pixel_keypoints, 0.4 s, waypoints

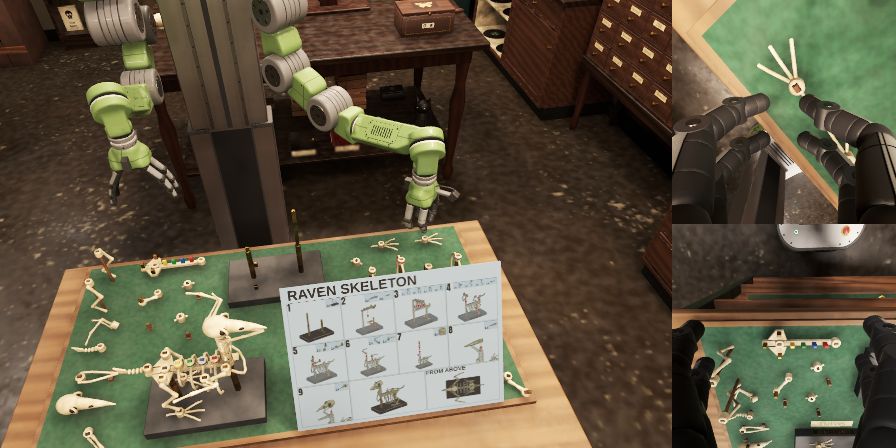R -484 -79 1244, 4 73 69, 99 -13 8, 126, tips 18 -74 147, 18 74 147, -18 74 147, -18 -74 147. L 226 -6 1313, 7 70 71, -50 64 -58, 23, tips 18 20 146, 18 -20 146, -18 -20 146, -18 20 147. Base. Camera 979, -4 -73 -69

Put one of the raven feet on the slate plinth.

R294396501280459499338448502t500505500i500495500m500495500r500505500 L585448502579507499586488503t500500500i500501500m500500500r500500500 B500500500
